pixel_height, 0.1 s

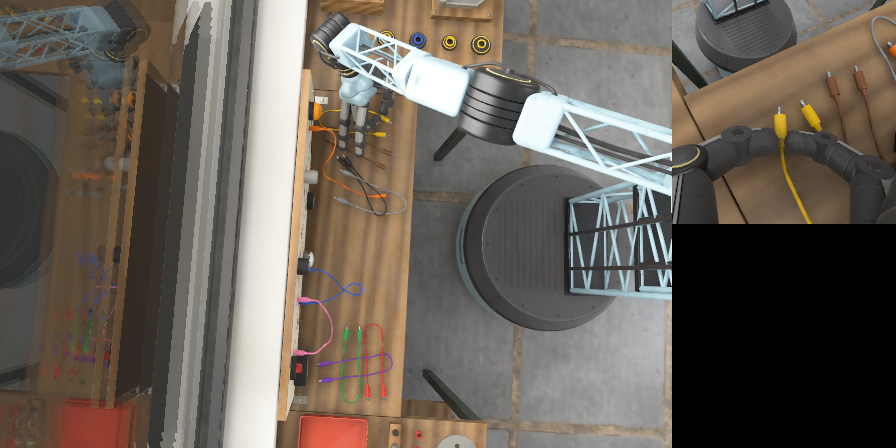R 126 1446 408, 45 78 -45, -62 -10 -78, 5, tips 0 -17 158, 30 120 161, 0 11 160, -30 122 159. Base. Camera 1467, 1 100 9, 100 -1 0

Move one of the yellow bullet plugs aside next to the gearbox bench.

R381115036500500499495t500505497i500494505m500492496r500493506 B500500500
